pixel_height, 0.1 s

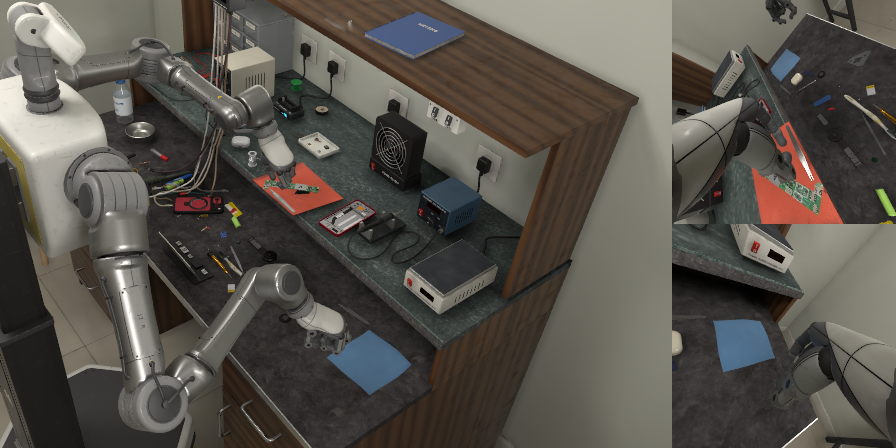R 79 1207 1024, 0 100 0, 100 0 -9, 8, tips 17 33 122, 19 68 124, 7 47 80, -11 44 71. L -66 1110 1511, 3 96 29, -66 -20 72, 3, tips 17 -36 121, 19 -64 123, 7 -47 78, -11 -43 70. Base. Camera 1341, 5 63 77, 100 -9 0

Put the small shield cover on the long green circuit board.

R324347134500500500501t500499500i500500500m500500500r500500500 L264187225510539504502t500501501i500498501m500500502r500500502 B500500500
